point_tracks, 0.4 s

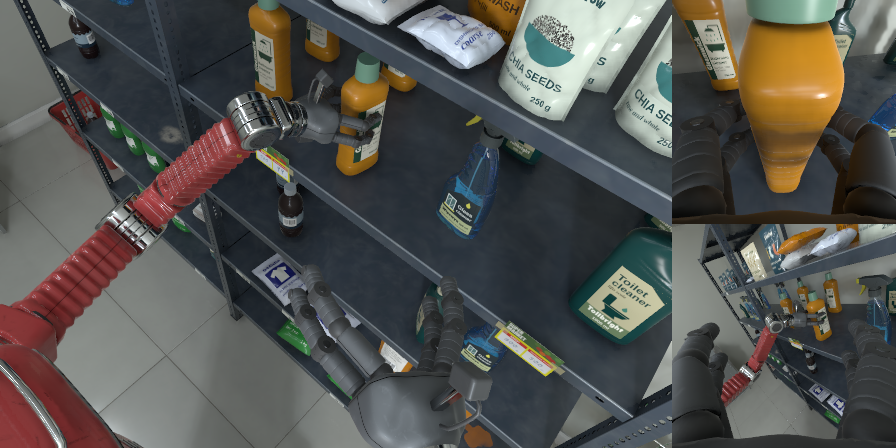R 40 68 477, -19 -76 62, 90 11 41, 126, tips 18 -74 147, 18 74 147, -18 74 147, -18 -74 147. L 48 -208 947, 76 -18 62, 55 69 -47, 50, tips 19 33 146, 18 -33 146, -18 -32 146, -18 34 146. Camera 1151, 5 -59 -81
0: (412.5, 419.3, 0.402)
1: (305.5, 289.3, 0.447)
2: (438.6, 297.4, 0.507)
3: (0.018, -0.074, 0.147)
4: (0.018, 0.074, 0.147)
5: (-0.018, 0.074, 0.147)
6: (-0.018, -0.074, 0.147)
10: (310.3, 117.0, 0.872)
11: (371.0, 125.0, 0.931)
12: (350.0, 103.3, 0.963)
13: (0.019, 0.033, 0.146)
14: (0.018, -0.033, 0.146)
15: (-0.018, -0.032, 0.146)
16: (-0.018, 0.034, 0.146)

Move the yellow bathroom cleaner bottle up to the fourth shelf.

0: (412.1, 420.0, 0.402)
1: (305.0, 289.9, 0.446)
2: (438.4, 297.8, 0.507)
10: (310.3, 118.1, 0.874)
11: (368.6, 123.9, 0.936)
12: (351.9, 106.6, 0.962)
13: (0.018, 0.028, 0.145)
14: (0.018, -0.025, 0.145)
15: (-0.018, -0.024, 0.145)
16: (-0.018, 0.025, 0.145)
